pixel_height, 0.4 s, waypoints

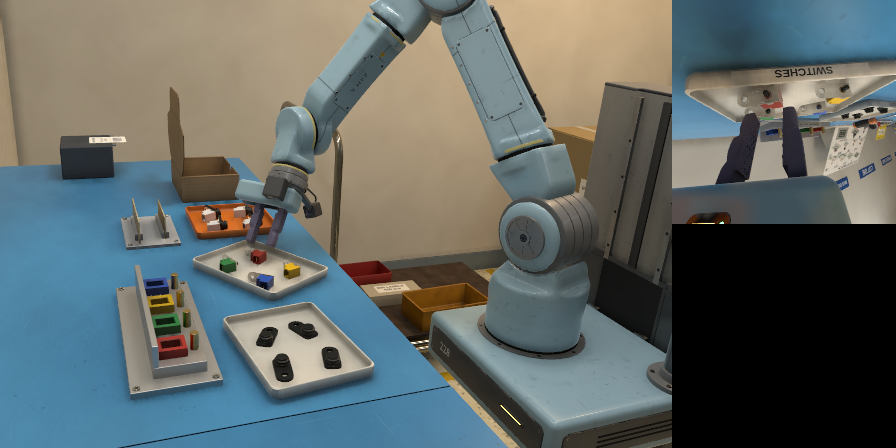R -89 377 972, -23 82 -53, 92 0 -40, 26. Camera 419, 2 34 94, 100 -5 0

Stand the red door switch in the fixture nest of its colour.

R265248028500500500489
